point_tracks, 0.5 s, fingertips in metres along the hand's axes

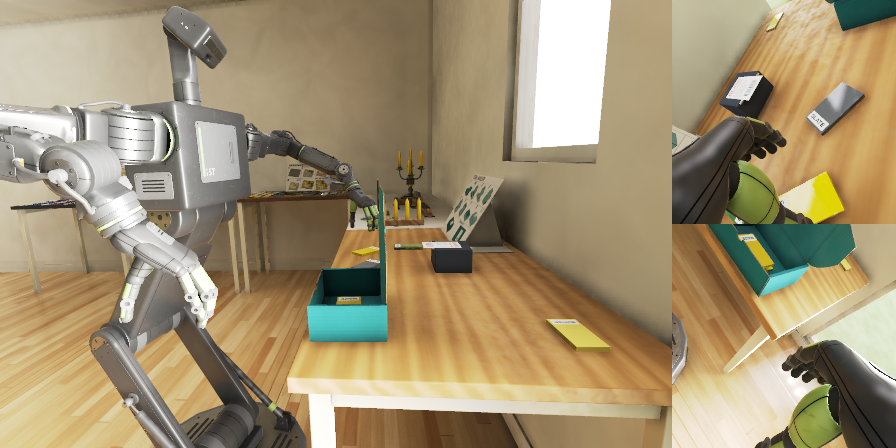R -247 130 506, -14 98 13, 94 9 32, 83, tips 15 -3 125, 21 96 126, 4 96 125, -13 96 122, -27 97 106. L 96 8 1300, 4 98 17, -65 -11 75, 84, tips 15 3 125, 21 -96 126, 4 -96 125, -12 -96 121, -27 -95 107. Base. Camera 360, -4 -98 -18
0: (170.9, 231.3, 0.490)
1: (124.4, 311.9, 0.489)
2: (202.7, 312.2, 0.522)
3 thumb: (0.015, -0.003, 0.125)
4 index: (0.021, 0.096, 0.126)
5 middle: (0.004, 0.096, 0.125)
6 ring: (-0.013, 0.096, 0.122)
7 little: (-0.027, 0.097, 0.106)
10: (359.9, 193.0, 1.279)
11: (351.2, 223.6, 1.339)
12: (370.7, 226.7, 1.261)
13 thumb: (0.015, 0.003, 0.125)
14 index: (0.021, -0.096, 0.126)
15 middle: (0.004, -0.096, 0.125)
16 ring: (-0.012, -0.096, 0.121)
17 little: (-0.027, -0.095, 0.107)
base: (0.000, 0.000, 0.000)

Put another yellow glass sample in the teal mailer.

0: (170.9, 231.3, 0.489)
1: (124.4, 312.0, 0.489)
2: (202.7, 312.2, 0.522)
3 thumb: (0.015, -0.002, 0.125)
4 index: (0.021, 0.096, 0.125)
6 ring: (-0.012, 0.096, 0.122)
10: (364.0, 194.1, 1.304)
11: (355.8, 224.0, 1.365)
12: (374.5, 227.2, 1.284)
13 thumb: (0.016, 0.003, 0.125)
15 middle: (0.004, -0.095, 0.125)
16 ring: (-0.012, -0.097, 0.122)
17 little: (-0.028, -0.097, 0.107)
